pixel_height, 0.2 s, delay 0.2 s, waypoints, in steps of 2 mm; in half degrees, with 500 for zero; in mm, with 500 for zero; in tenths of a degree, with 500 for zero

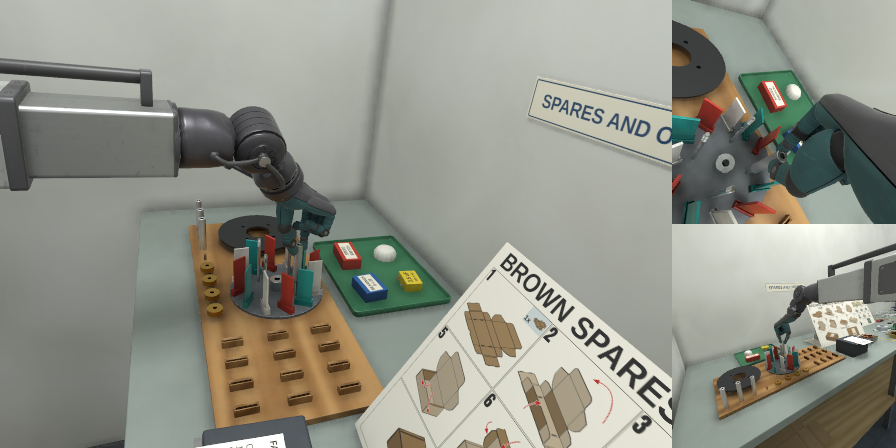R -30 367 663, -1 100 -1, 66 2 75, 0, tips 16 38 122, 16 60 122, 7 32 70, -8 29 64, -17 31 56. Base. Camera 1335, 4 43 90, 100 -9 0

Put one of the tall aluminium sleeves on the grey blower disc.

R296261468500500500500t502514494i502489497m500500501r500500499l500500501 B500500500
